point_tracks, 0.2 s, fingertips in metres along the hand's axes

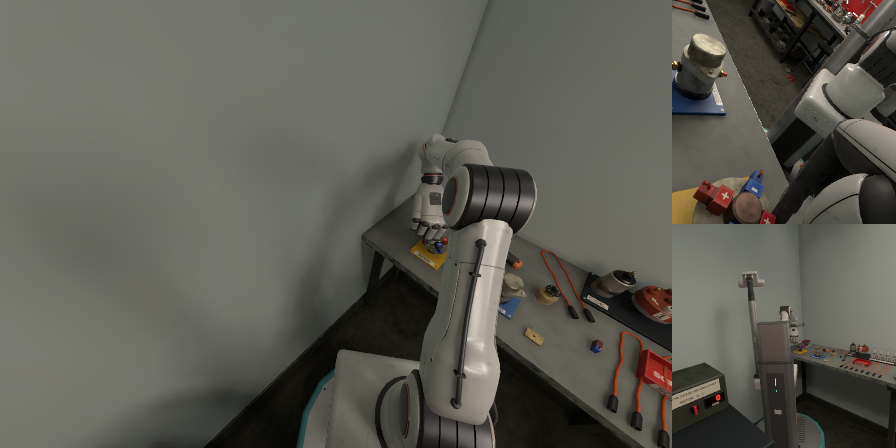R 319 50 786, 0 70 71, -9 71 -70, 2, tips 21 49 176, 23 81 178, 9 64 89, -14 61 80, -31 59 72. Base. Camera 1484, 0 -68 -73
0: (436.8, 212.1, 0.701)
1: (425.3, 234.9, 0.794)
2: (426.5, 239.7, 0.778)
3 thumb: (0.021, 0.049, 0.176)
4 index: (0.023, 0.081, 0.178)
5 middle: (0.009, 0.064, 0.089)
6 ring: (-0.014, 0.061, 0.080)
7 little: (-0.031, 0.059, 0.072)
base: (0.000, 0.000, 0.000)

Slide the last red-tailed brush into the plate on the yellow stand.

0: (441.5, 207.4, 0.674)
1: (428.9, 229.7, 0.772)
2: (430.5, 235.6, 0.755)
3 thumb: (0.022, 0.045, 0.176)
4 index: (0.022, 0.085, 0.178)
5 middle: (0.009, 0.064, 0.091)
6 ring: (-0.015, 0.060, 0.080)
7 little: (-0.031, 0.059, 0.073)
